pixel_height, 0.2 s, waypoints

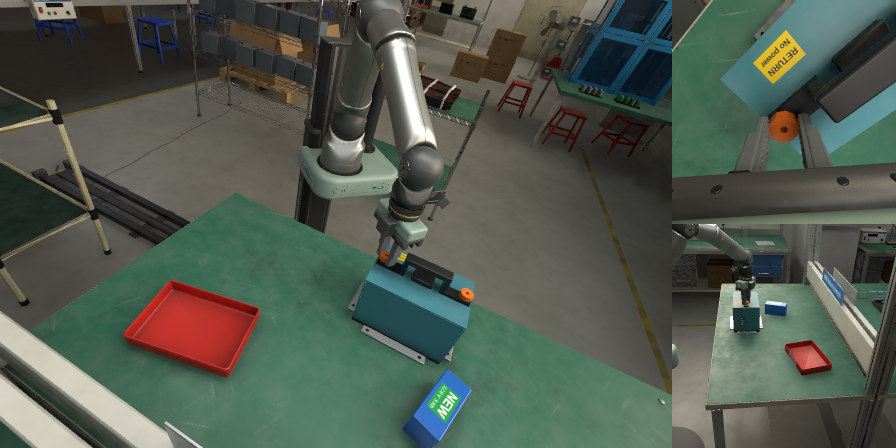R 200 487 512, 0 100 0, 45 0 -89, 26. Base. Camera 662, 11 63 77, 98 -17 0

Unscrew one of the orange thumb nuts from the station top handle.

R386254176500446500474
